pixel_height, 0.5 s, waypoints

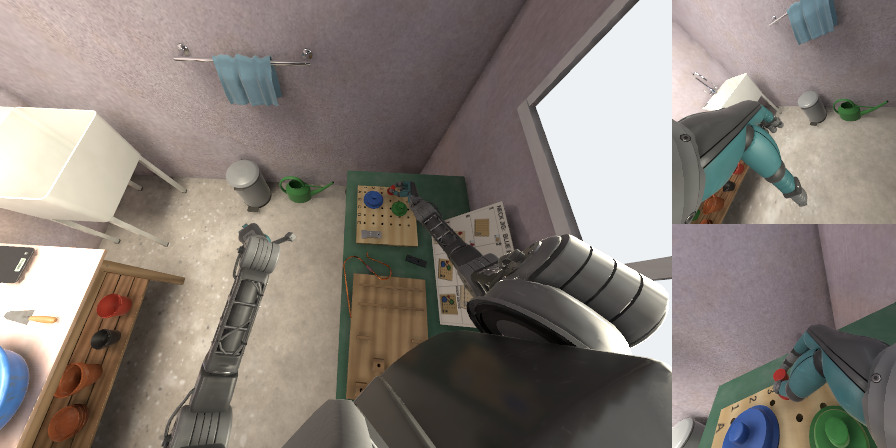R 265 895 524, -69 57 44, 55 2 84, 7, tips 15 31 124, 15 61 125, 7 45 62, -10 44 55. L -230 691 205, 0 100 0, 67 0 -74, 96, tips 15 12 123, 21 -106 124, 4 -106 125, -13 -107 122. Base. Camera 972, 0 93 36, 100 0 0

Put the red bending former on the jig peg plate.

R392188065500500500493t503526490i505473488m500500500r500500500 L263242281 B500500501
